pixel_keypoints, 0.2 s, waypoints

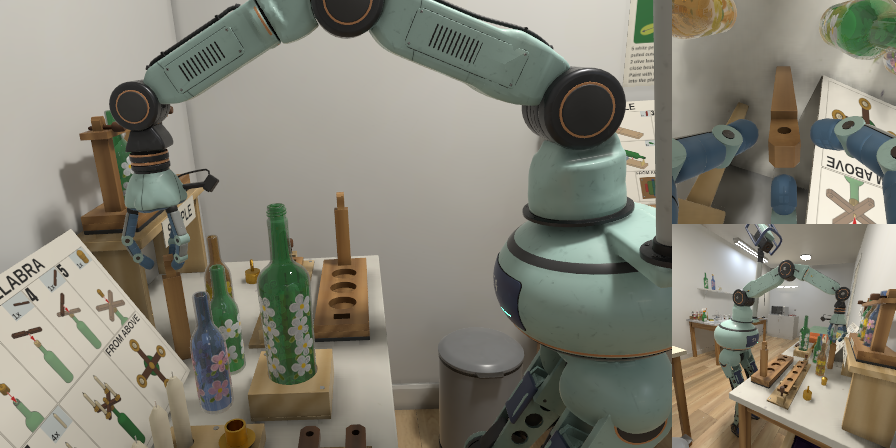R -284 56 917, 6 95 30, -15 31 -94, 39, tips 0 -27 147, 24 14 147, -24 14 147. Base. Camera 507, -6 -95 -31

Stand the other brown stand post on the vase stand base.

R322469510341562509326582510t500500500i500500499m500500500 B500500500
